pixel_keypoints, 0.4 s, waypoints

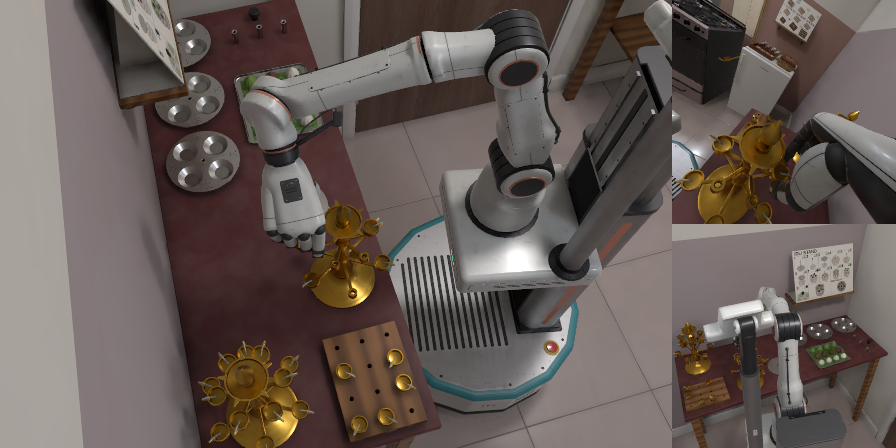R -43 29 1264, 9 49 87, 20 85 -49, 17, tips 21 40 177, 21 93 178, 10 64 89, -14 60 79, -31 60 72. Base. Camera 1358, 0 -47 -88

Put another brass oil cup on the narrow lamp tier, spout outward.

R469474501476507502479535499t500497500i500503500m500498504r500499502l501498503 B500501500
